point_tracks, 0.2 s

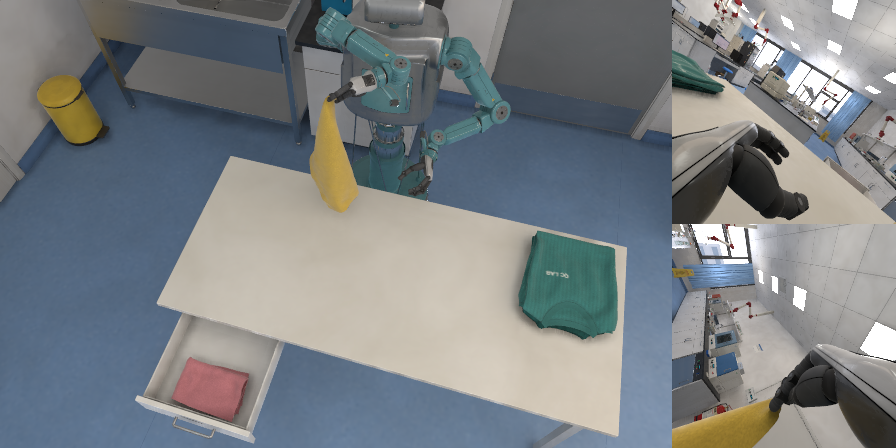R -6 -379 1715, -85 34 41, -39 13 -91, 0, tips 2 55 120, 19 32 117, 11 59 128. L 262 -148 2081, -85 52 -4, -47 -75 47, 55, tips 15 -12 124, 21 -82 125, 4 -82 125. Base. Camera 2678, -3 -52 -85
0: (367.3, 81.6, 1.666)
1: (334.4, 99.2, 1.724)
2: (331.8, 98.7, 1.706)
3: (0.002, 0.055, 0.120)
4: (0.019, 0.032, 0.117)
5: (0.011, 0.059, 0.128)
10: (433.1, 166.4, 2.085)
11: (400.3, 175.9, 2.098)
12: (411.0, 190.2, 2.063)
13: (0.015, -0.012, 0.124)
14: (0.021, -0.082, 0.125)
15: (0.004, -0.082, 0.125)
base: (0.000, 0.000, 0.000)

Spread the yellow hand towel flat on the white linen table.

0: (367.4, 81.6, 1.666)
1: (334.4, 99.1, 1.724)
2: (331.9, 98.6, 1.706)
3: (0.019, 0.081, 0.106)
4: (0.018, 0.028, 0.114)
5: (0.005, 0.039, 0.118)
10: (433.1, 166.4, 2.085)
11: (400.3, 175.9, 2.099)
12: (411.0, 190.3, 2.063)
